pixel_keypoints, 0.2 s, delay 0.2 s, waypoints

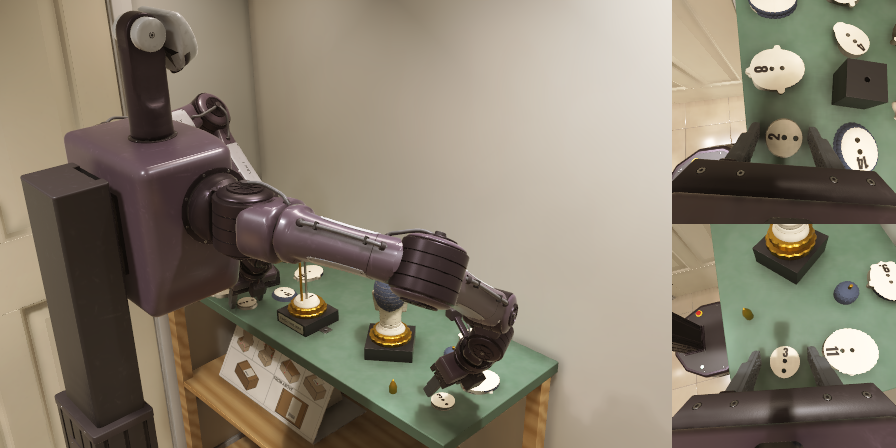R 211 312 1483, -27 55 79, 85 -24 47, 61. L -223 186 1877, -22 62 76, 87 -23 44, 63. Base. Camera 948, -3 -91 -41

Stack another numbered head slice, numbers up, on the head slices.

R631698500 L416568500423603499396616501 B500500500
